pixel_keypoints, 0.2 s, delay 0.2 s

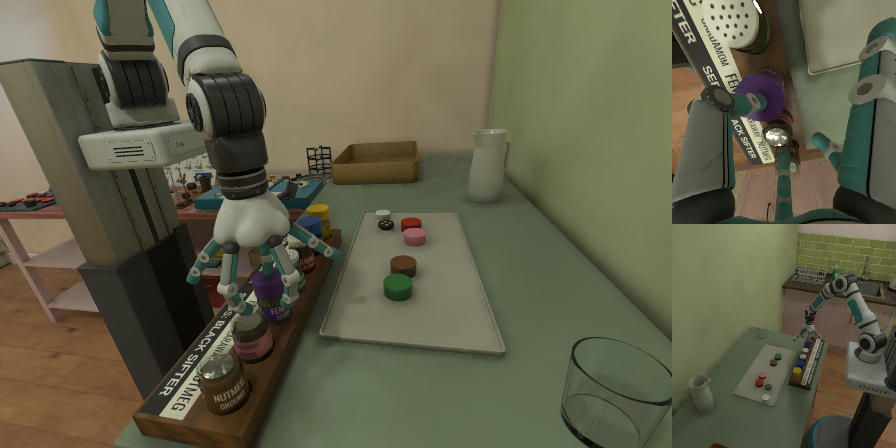R -103 93 460, 9 91 42, 17 40 -90, 76, tips 0 -46 145, 112 -36 130, 27 37 146, -27 38 147, -112 -37 129. Base. Camera 390, -9 -91 -40

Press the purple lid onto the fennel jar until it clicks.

R416504530433582525431642519t500499502i501500499m500500500r500500500l500500500 B500500500
